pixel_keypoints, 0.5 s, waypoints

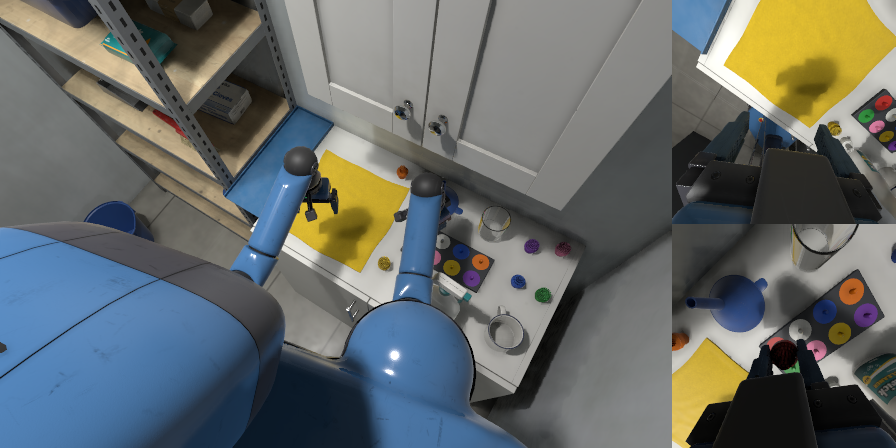R 283 -11 1223, 30 33 89, 47 76 -44, 36. L -53 -45 1172, 11 41 91, 99 2 -13, 94. Base. Camera 1246, -11 -41 -91

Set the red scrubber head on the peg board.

R583478535584489531592508536 L472441500 B500500500
